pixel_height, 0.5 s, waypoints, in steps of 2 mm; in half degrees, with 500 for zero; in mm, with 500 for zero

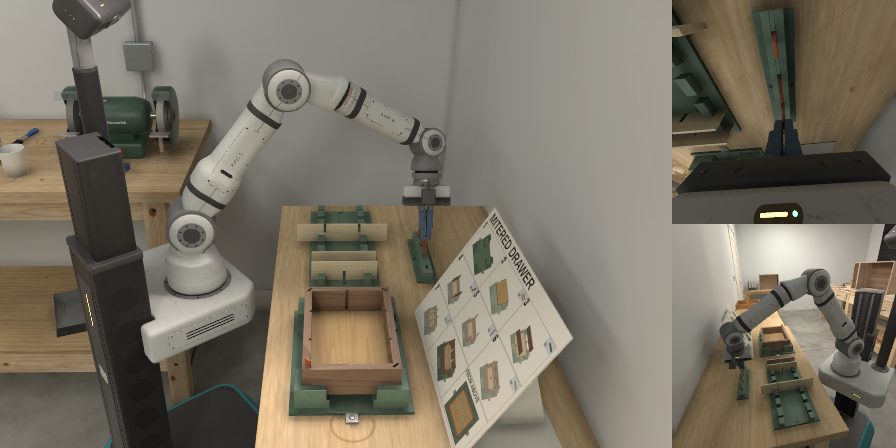R 226 787 1373, 1 93 -38, 100 0 1, 3. Camera 1717, 0 48 88, 100 -1 0

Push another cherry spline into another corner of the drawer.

R415221497501511504498
